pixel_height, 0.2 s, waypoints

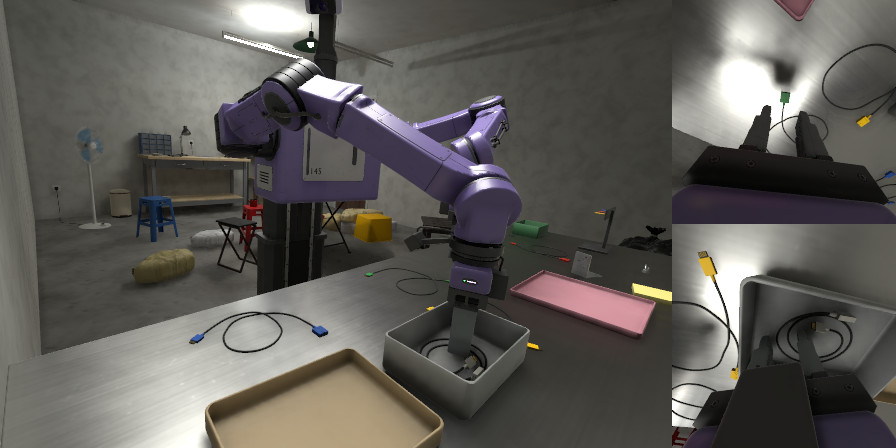R 202 261 433, 0 100 0, -42 0 -91, 37. L 279 200 686, 0 100 0, -41 0 -91, 36. Base. Camera 277, 1 22 97, 100 -6 0

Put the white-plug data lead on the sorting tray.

R460337016500499500463 L455250077 B500500500
